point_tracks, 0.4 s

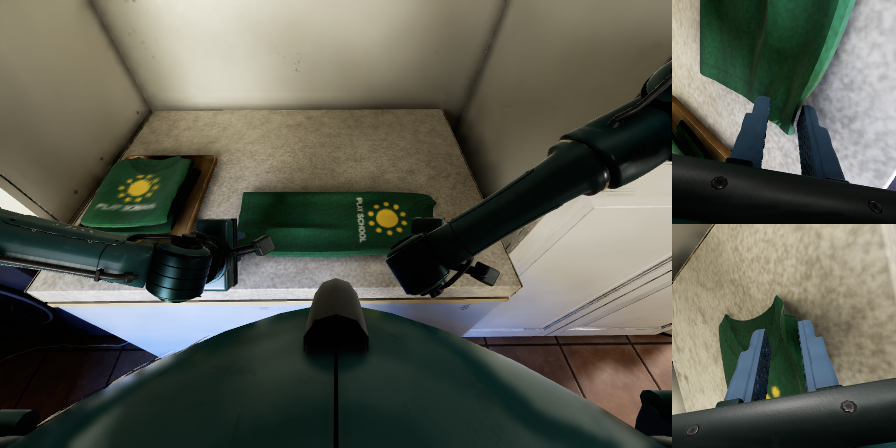R 188 42 541, 42 -4 91, -1 100 5, 25. L -190 40 546, -1 -7 100, -1 100 7, 24. Base. Head 0 52. Camera 1370, 0 -62 -79
0: (424.8, 253.5, 0.432)
1: (433.2, 233.1, 0.539)
2: (432.5, 256.2, 0.542)
10: (210.9, 255.2, 0.426)
11: (237.6, 255.1, 0.548)
12: (237.3, 232.4, 0.545)
base: (0.000, 0.000, 0.000)
head: (0.000, 0.906)

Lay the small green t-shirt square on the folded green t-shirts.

0: (430.2, 258.4, 0.408)
1: (437.6, 236.0, 0.516)
2: (436.8, 260.0, 0.519)
10: (203.9, 260.4, 0.404)
11: (233.3, 259.0, 0.525)
12: (233.0, 235.3, 0.522)
